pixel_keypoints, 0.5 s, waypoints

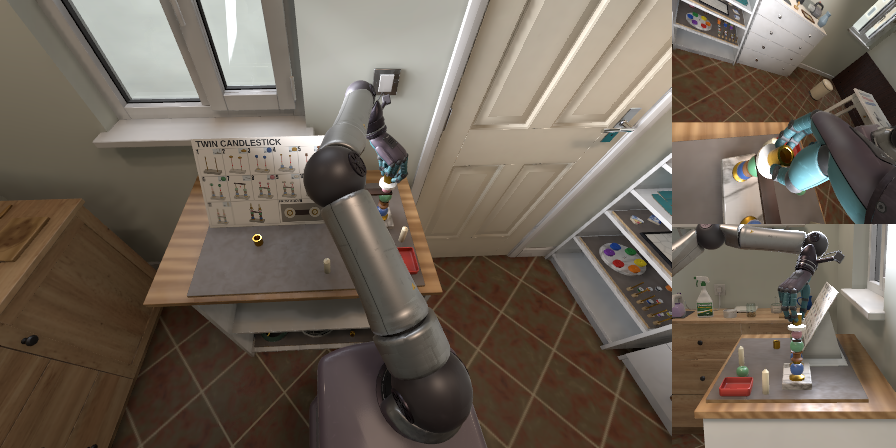R 162 -148 785, 0 62 78, 82 45 -36, 22, tips 16 28 124, 24 64 125, 6 66 125, -10 40 61, -21 39 55. Base. Head -4 52. Camera 753, 0 -62 -79

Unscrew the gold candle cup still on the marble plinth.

R560374499548428484556424513t501521493i498492498m500490496r500501497l500501497 B500500500
